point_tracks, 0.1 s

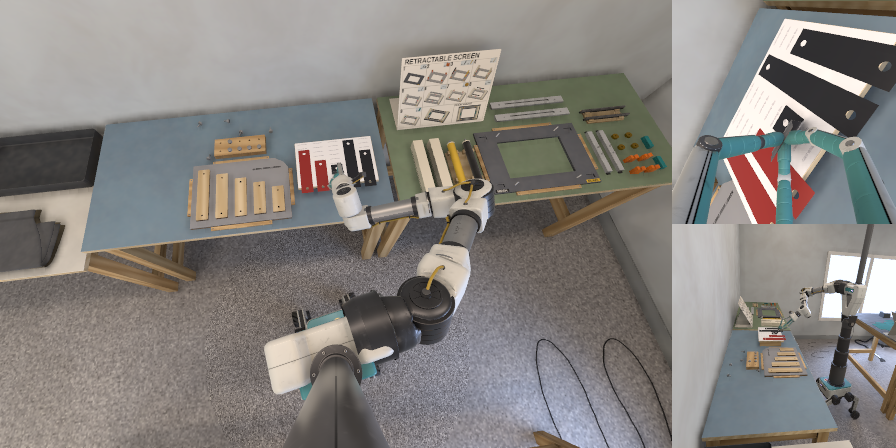R 11 -204 1171, -8 -45 89, 8 88 46, 0, tips 0 -6 198, 5 2 199, -2 2 199. Base. Camera 1136, 0 -36 -93
0: (340.7, 182.1, 1.065)
1: (337.5, 169.8, 1.167)
2: (337.9, 174.6, 1.176)
3: (0.000, -0.006, 0.198)
4: (0.005, 0.002, 0.199)
5: (-0.002, 0.002, 0.199)
base: (0.000, 0.000, 0.000)

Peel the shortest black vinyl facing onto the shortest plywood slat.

0: (339.6, 167.8, 1.036)
1: (336.4, 157.5, 1.142)
2: (337.5, 169.9, 1.157)
3: (0.000, 0.013, 0.190)
4: (-0.019, -0.011, 0.186)
5: (0.023, -0.013, 0.185)
